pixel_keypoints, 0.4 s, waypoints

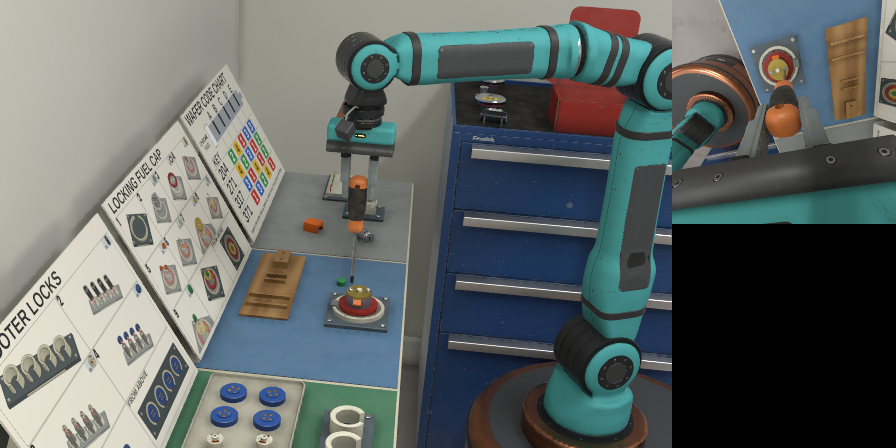R 38 -56 1553, -5 92 40, -99 -10 11, 31. Camera 1627, 5 -91 -41

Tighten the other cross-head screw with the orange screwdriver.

R528345498533443508515449488
